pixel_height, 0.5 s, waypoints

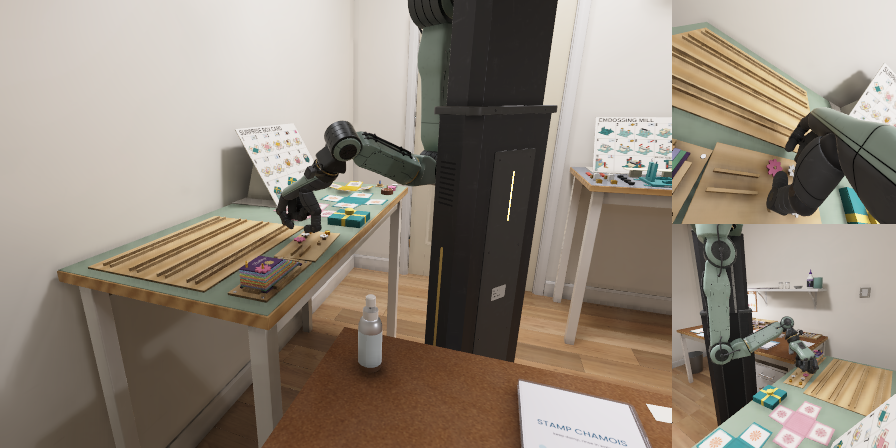R -95 307 928, 0 100 0, -78 0 62, 22, tips 22 28 129, 23 85 130, 8 52 89, -13 49 79. Base. Camera 342, 0 30 95, 100 1 0

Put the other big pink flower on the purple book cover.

R299240009500501500499t500500500i500500500m500500499r500500500 B500500500
